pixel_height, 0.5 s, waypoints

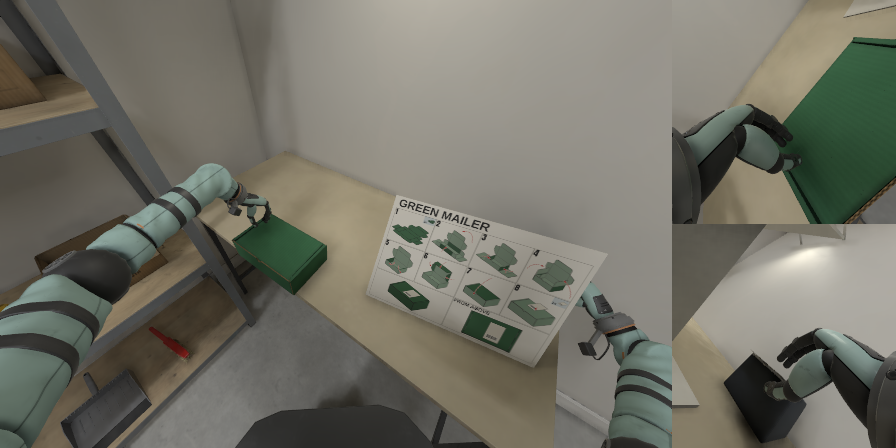R 591 535 322, -19 53 82, -12 -85 52, 32, tips 13 17 104, 18 62 105, 4 62 105. L -235 494 504, -8 99 -9, -65 -12 -75, 21, tips 13 -23 105, 18 -55 105, 4 -56 105. Base. Head -3 39. Camera 613, 0 71 71, 100 0 0

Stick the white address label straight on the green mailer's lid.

R546272078500500500501t500500500i500500500m500500500 L260221119500500500499i500500500m500500500 B500500500
